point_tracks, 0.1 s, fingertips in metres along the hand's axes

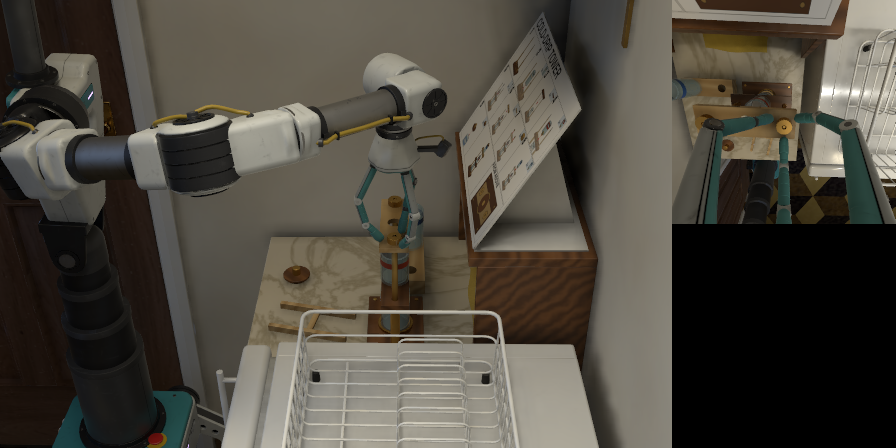R 103 19 1536, 4 83 55, -52 49 -70, 37, tips 0 -25 199, 22 12 200, -22 12 199. Base. Camera 1134, -4 -83 -55
0: (393.3, 174.8, 1.470)
1: (401.4, 226.1, 1.556)
2: (385.9, 242.4, 1.516)
3 thumb: (0.000, -0.025, 0.199)
4 index: (0.022, 0.012, 0.200)
5 middle: (-0.022, 0.012, 0.199)
base: (0.000, 0.000, 0.000)

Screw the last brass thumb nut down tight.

0: (393.4, 175.1, 1.470)
1: (391.7, 225.4, 1.560)
2: (395.9, 243.5, 1.512)
3 thumb: (0.000, -0.025, 0.200)
4 index: (0.023, 0.012, 0.200)
